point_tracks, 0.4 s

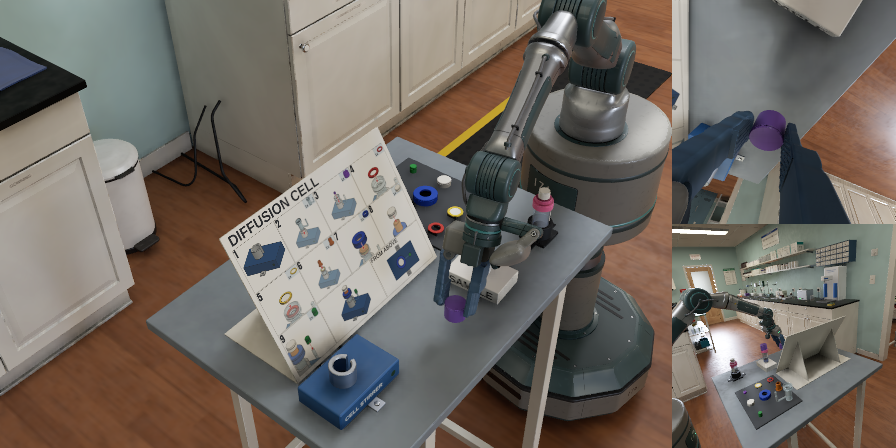R 234 149 1462, -12 92 37, 87 28 -40, 38. Base. Camera 1146, -5 -77 -64
0: (478.0, 245.4, 1.417)
1: (450.4, 301.2, 1.474)
2: (480.9, 311.5, 1.450)
base: (0.000, 0.000, 0.000)

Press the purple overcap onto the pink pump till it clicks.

0: (501.1, 190.2, 1.411)
1: (483.0, 251.4, 1.460)
2: (493.7, 254.6, 1.452)
